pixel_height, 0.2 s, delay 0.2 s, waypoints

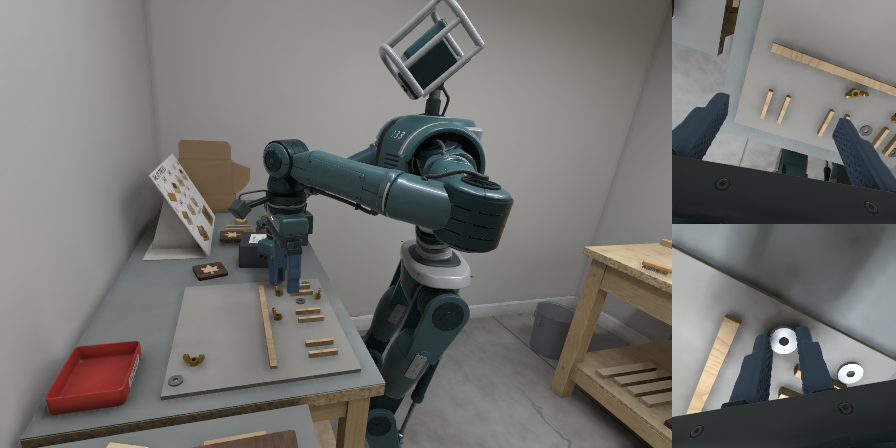R -126 466 886, 0 100 0, 55 0 83, 22. L -70 302 595, 2 100 0, -37 1 93, 92. Base. Camera 498, 2 32 95, 100 -7 0

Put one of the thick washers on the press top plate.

R277267062499501500490 L285272197501500500500 B500500500
